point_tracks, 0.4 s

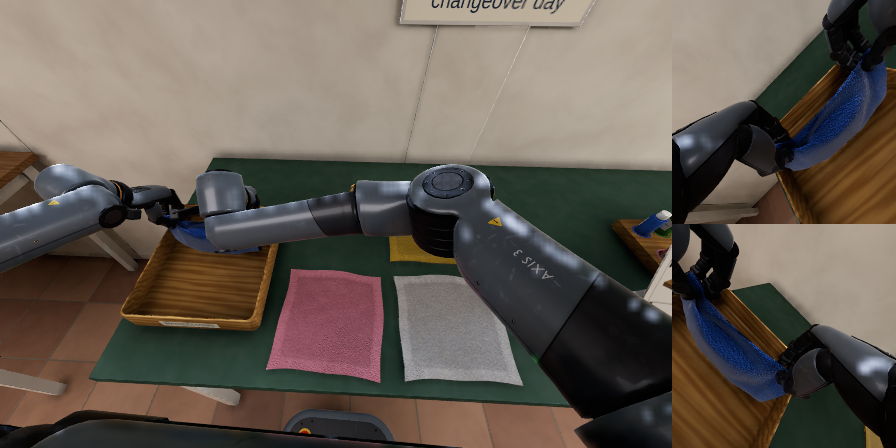R -226 -4 658, -1 64 77, -16 -76 63, 0, tips 18 44 120, 25 60 124, 6 60 125, -13 55 121. L -404 -5 661, 0 65 76, -25 74 -63, 3, tips 18 -40 122, 25 -59 125, 6 -59 125, -13 -52 121. Base. Head 4 50. Camera 628, 0 -64 -77
0: (229.2, 184.9, 0.565)
1: (243.3, 224.4, 0.651)
2: (243.8, 218.3, 0.664)
3: (0.018, 0.044, 0.120)
4: (0.025, 0.060, 0.124)
5: (0.006, 0.060, 0.125)
6: (-0.013, 0.055, 0.121)
10: (146.6, 184.1, 0.570)
11: (169.7, 224.2, 0.654)
12: (175.5, 217.5, 0.669)
13: (0.018, -0.040, 0.122)
14: (0.025, -0.059, 0.125)
15: (0.006, -0.059, 0.125)
16: (-0.013, -0.052, 0.121)
base: (0.000, 0.000, 0.000)
head: (0.072, 0.873)

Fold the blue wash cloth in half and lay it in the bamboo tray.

0: (228.4, 174.6, 0.558)
1: (242.7, 216.1, 0.643)
2: (243.5, 210.1, 0.656)
3: (0.021, 0.065, 0.109)
4: (0.024, 0.042, 0.117)
5: (0.006, 0.051, 0.120)
6: (-0.014, 0.055, 0.121)
10: (143.3, 173.7, 0.560)
11: (167.8, 215.2, 0.645)
12: (172.7, 209.3, 0.658)
13: (0.021, -0.067, 0.109)
14: (0.023, -0.039, 0.116)
15: (0.006, -0.047, 0.120)
16: (-0.013, -0.051, 0.121)
head: (0.073, 0.873)
